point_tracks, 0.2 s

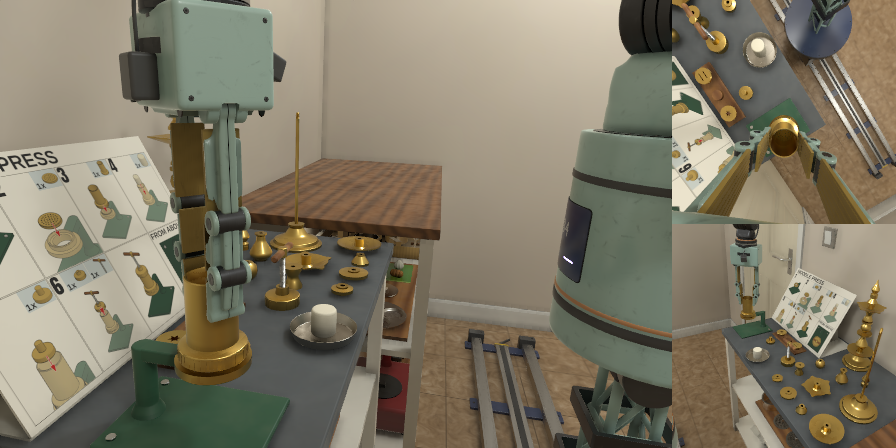R -121 56 451, -2 96 27, 60 23 -76, 50. Camera 344, 3 -96 -26
0: (203.6, 156.3, 0.418)
1: (196.5, 269.5, 0.478)
2: (225.6, 293.2, 0.424)

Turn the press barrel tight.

0: (204.0, 156.3, 0.419)
1: (198.1, 271.0, 0.474)
2: (223.6, 291.3, 0.428)
